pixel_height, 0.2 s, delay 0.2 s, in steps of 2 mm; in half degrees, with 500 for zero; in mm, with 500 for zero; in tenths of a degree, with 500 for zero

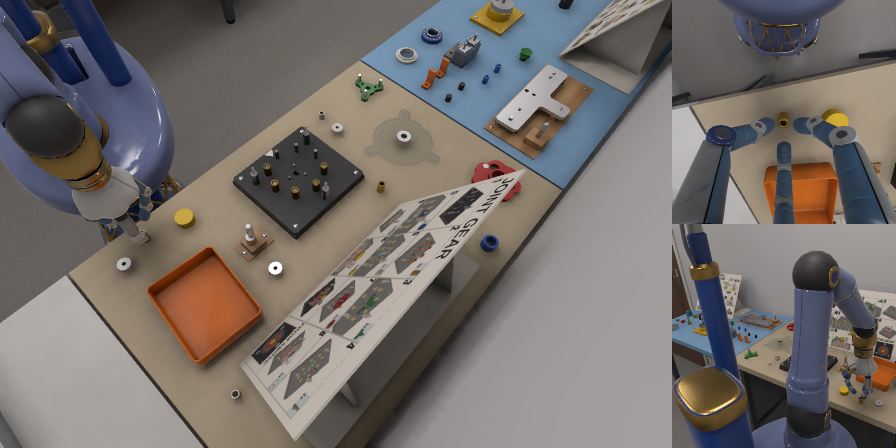R -337 611 323, -1 100 1, 100 1 9, 26, tips 0 -21 147, 18 11 147, -19 11 147. Base. Camera 1517, 3 88 47, 100 -3 0

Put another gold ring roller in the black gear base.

R141232437500500499501t500500500i500500500m499500500
